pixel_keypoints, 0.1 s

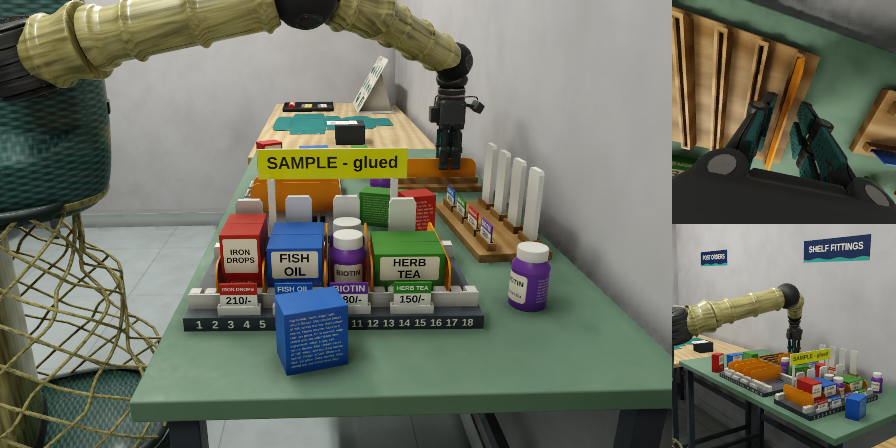R 272 -155 1365, 1 94 33, 1 33 -94, 30. Base. Camera 384, -1 -94 -33

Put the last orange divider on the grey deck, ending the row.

R613333501608403501612410501 B500500500
